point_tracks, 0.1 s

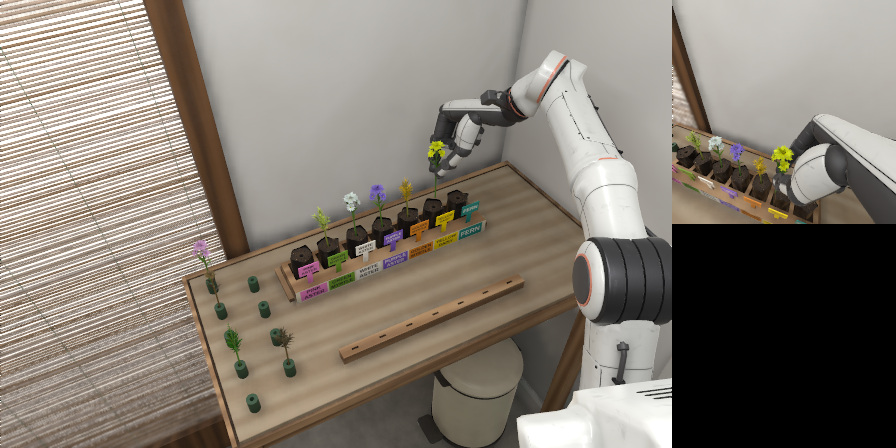R 214 -120 1113, -34 79 51, -41 -61 68, 0, tips 22 56 176, 23 75 178, 9 64 89, -15 60 80, -31 59 72. Base. Camera 918, -8 -72 -68
0: (463.7, 114.3, 1.051)
1: (439.9, 168.2, 1.106)
2: (434.8, 163.1, 1.120)
3: (0.022, 0.056, 0.176)
4: (0.023, 0.075, 0.178)
5: (0.009, 0.064, 0.089)
6: (-0.015, 0.060, 0.080)
7: (-0.031, 0.059, 0.072)
base: (0.000, 0.000, 0.000)

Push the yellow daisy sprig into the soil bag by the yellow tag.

0: (461.5, 115.8, 1.089)
1: (438.5, 167.7, 1.145)
2: (433.6, 162.6, 1.158)
3: (0.022, 0.063, 0.174)
4: (0.024, 0.069, 0.175)
6: (-0.015, 0.061, 0.079)
7: (-0.030, 0.059, 0.072)
